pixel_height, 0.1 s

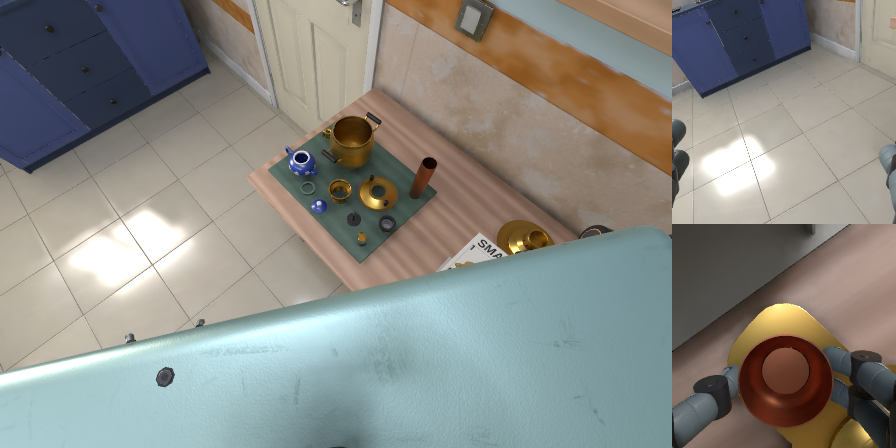R 512 815 204, -22 97 -4, -20 0 98, 50, tips 0 -34 146, 12 33 147, -12 33 147. L -409 763 53, -40 42 82, 91 30 29, 126, tips 0 75 145, 12 -74 147, -12 -74 147. Base. Camera 867, 0 91 41, 100 0 0

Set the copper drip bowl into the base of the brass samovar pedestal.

R517277041500500500485t500511498i500491499m500491499 L166332104500500500500 B500500500
